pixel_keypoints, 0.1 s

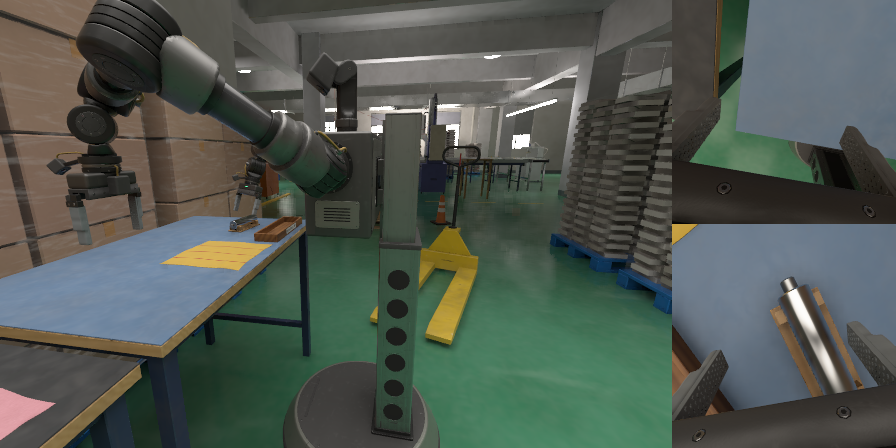R -418 -62 1402, -23 97 -3, -84 -18 50, 110. L -463 14 634, 1 97 23, 20 -23 95, 110. Base. Camera 1156, -1 -97 -23

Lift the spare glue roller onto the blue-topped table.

R412437496419479510397470501 L268422500 B500500500
